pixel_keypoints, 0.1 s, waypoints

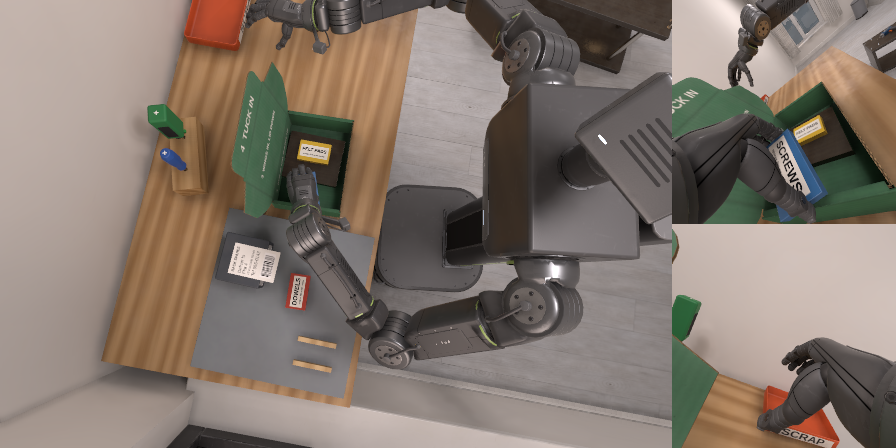R -166 -440 902, -60 20 77, -76 -43 -49, 68, tips 13 -1 104, 18 80 106, 4 80 106, -11 80 102, -23 78 91. L -66 -83 939, -6 -4 100, 14 99 5, 81, tips 12 13 102, 18 -88 105, 3 -85 105, -10 -86 102, -24 -82 88. Base. Camera 1865, 2 -13 -99

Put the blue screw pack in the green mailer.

R455167500443234498413199502t500500500m500500500l499503499 L473395519475436514477381520t499487502i500508503m500505500r500504500l500499500 B500500500
